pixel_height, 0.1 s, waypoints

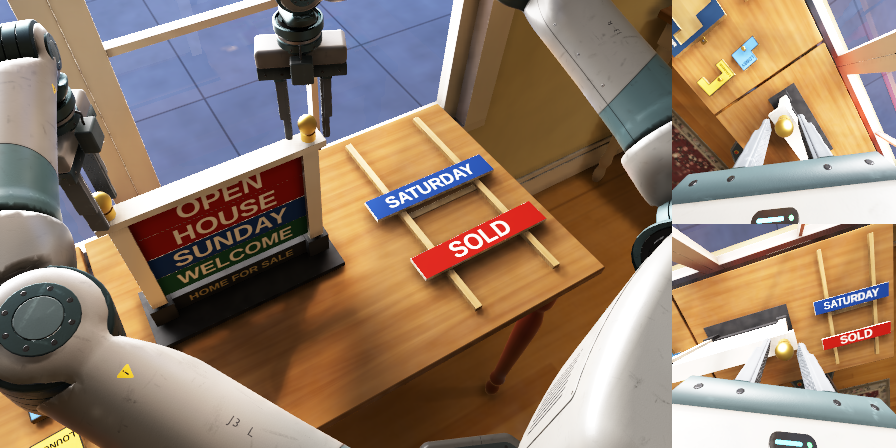R -57 610 668, 1 100 0, 100 -1 8, 50. L -354 610 505, 0 100 0, -8 0 100, 50. Base. Camera 951, -1 79 61, 100 2 0

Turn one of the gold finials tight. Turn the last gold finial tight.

R307128340500445500500 L101206341500445500500 B500500500
